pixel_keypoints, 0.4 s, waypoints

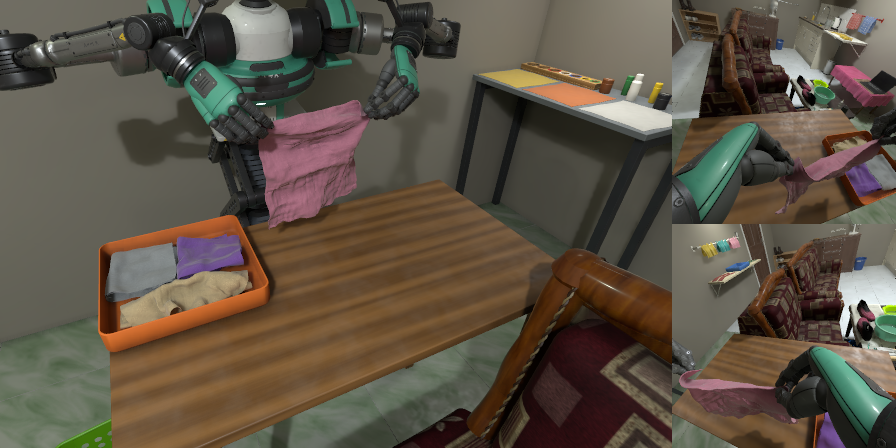R -126 -177 715, 56 37 74, 45 62 -65, 0, tips 15 43 122, 21 56 125, 4 56 124, -12 53 122, -28 54 109. L 69 -230 807, -67 71 23, -45 -63 63, 0, tips 15 -44 125, 21 -51 126, 4 -50 127, -13 -47 122, -28 -48 109. Base. Camera 541, 1 -83 -56

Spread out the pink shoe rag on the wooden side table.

R382325537427376540431385543t501505498i500495498m500499500r500501500l500501500 L573289531529352540533360542t502485495i499510496m501505497r500500500l500499500 B500500500
